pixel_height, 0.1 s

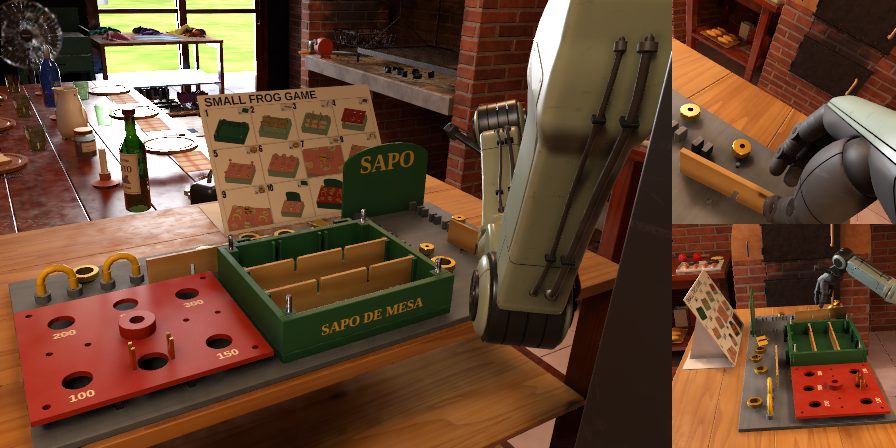R 316 432 1023, -13 97 18, 81 0 58, 20, tips 20 36 148, 30 76 150, 8 76 150, -13 49 80. Base. Camera 522, 1 39 92, 100 -3 0

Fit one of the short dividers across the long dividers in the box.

R497230079500500501498t500502500i500499500m500497499r500500500 B500500500
